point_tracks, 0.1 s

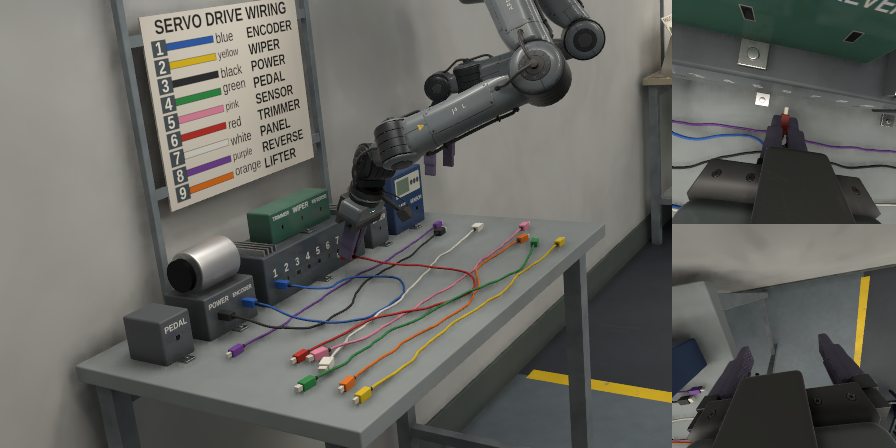R 269 -150 2325, 3 95 31, 54 -27 79, 94. L 26 54 1820, -24 84 49, 57 -28 77, 11. Base. Camera 1411, -11 -96 -27
0: (438.9, 119.6, 2.288)
1: (428.6, 170.2, 2.280)
2: (448.3, 160.4, 2.370)
10: (362.9, 199.4, 1.762)
11: (351.9, 247.4, 1.832)
12: (343.5, 252.1, 1.808)
base: (0.000, 0.000, 0.000)

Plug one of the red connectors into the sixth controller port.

0: (438.9, 119.6, 2.288)
1: (428.5, 170.1, 2.280)
2: (448.3, 160.3, 2.370)
10: (360.9, 199.2, 1.764)
11: (348.5, 248.3, 1.829)
12: (343.0, 251.3, 1.814)
